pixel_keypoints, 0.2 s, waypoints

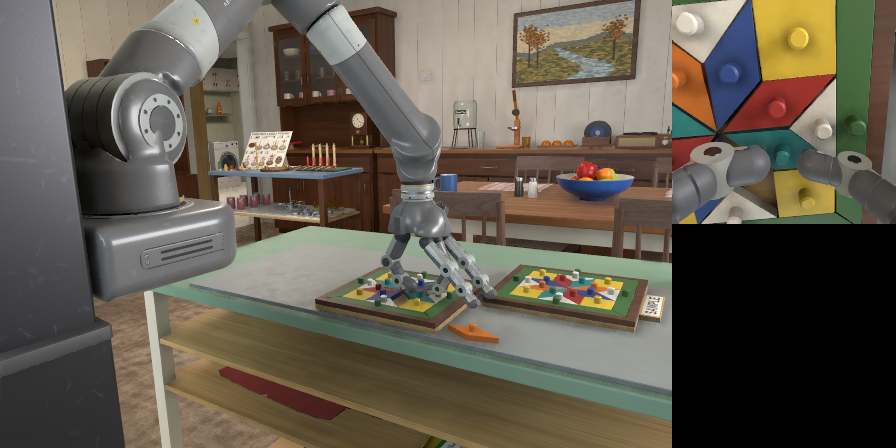R 159 127 964, 5 98 17, 73 8 -68, 18, tips 0 -22 158, 30 125 156, 0 19 160, -30 125 156. Base. Camera 357, -4 -98 -19

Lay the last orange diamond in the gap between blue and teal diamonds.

R581498498573589500592595496t500500500i500500500m500500500r500500500 B500500500
